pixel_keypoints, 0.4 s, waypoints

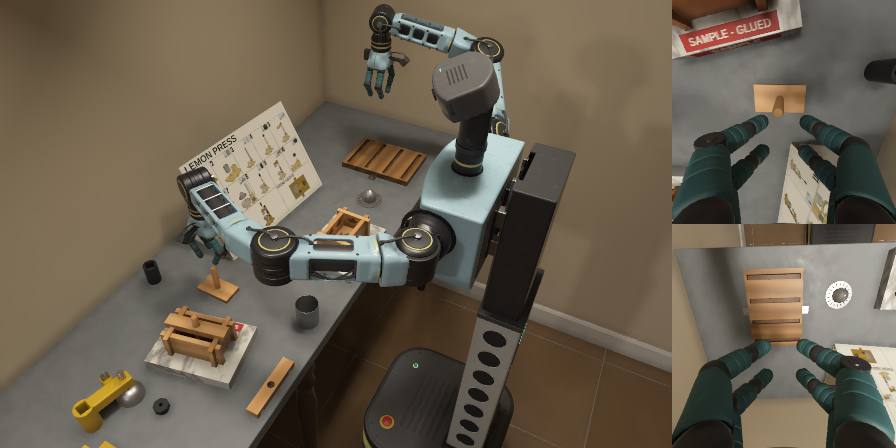R 134 -413 1694, 1 75 66, -50 58 -64, 26, tips 18 -21 131, 19 21 130, -19 21 131, -19 -20 131. L -317 72 1401, 2 74 67, -88 -31 37, 32, tips 19 24 131, 19 -24 131, -19 -24 131, -19 24 131. Base. Camera 1113, -1 -74 -67

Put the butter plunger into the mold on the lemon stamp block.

R543244500545293500539303501t500501500i500500500m500500500r500499500 L374511525373556524391567523i500500500m500500500r500500500 B500500500
